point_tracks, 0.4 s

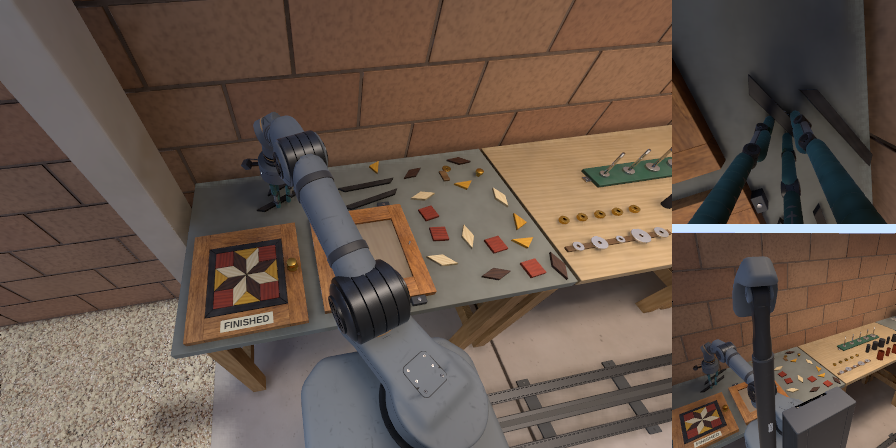R -183 -83 1015, -7 51 86, -61 -70 36, 30. Base. Head -10 52. Camera 767, 0 -62 -79
0: (277.3, 175.2, 0.912)
1: (284.6, 203.3, 1.005)
2: (276.5, 193.3, 1.024)
base: (0.000, 0.000, 0.000)
head: (-0.173, 0.908)

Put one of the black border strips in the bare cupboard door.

0: (280.1, 168.3, 0.866)
1: (287.4, 197.8, 0.961)
2: (278.5, 189.4, 0.975)
head: (-0.175, 0.907)
